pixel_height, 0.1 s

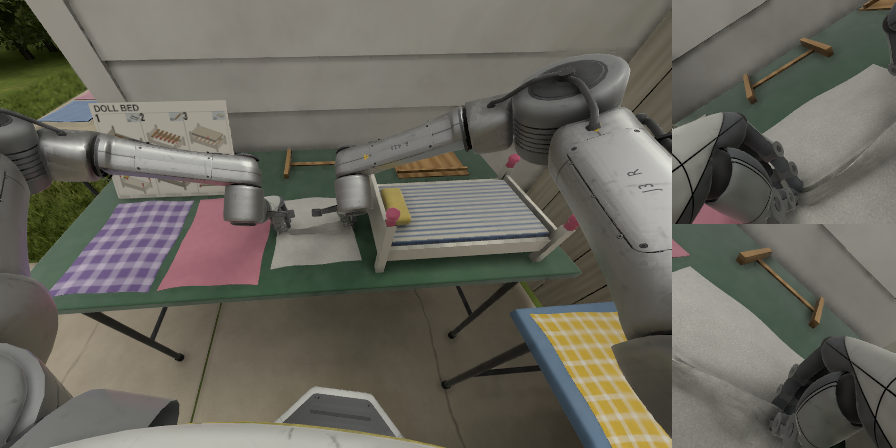R 30 541 491, 7 100 3, -6 -2 100, 0, tips 18 46 132, 24 61 134, 7 60 136, -11 55 131. L -156 539 470, 11 99 4, 6 3 -100, 0, tips 18 -47 132, 28 -57 135, 7 -58 135, -12 -53 131. Base. Head 6 48. Camera 567, 0 75 67, 100 0 0

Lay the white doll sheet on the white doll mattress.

R345218039500500500500t503526487i497482492m499487494r500499500 L282223040t503474486i493517492m499511495r500501500 B500500500
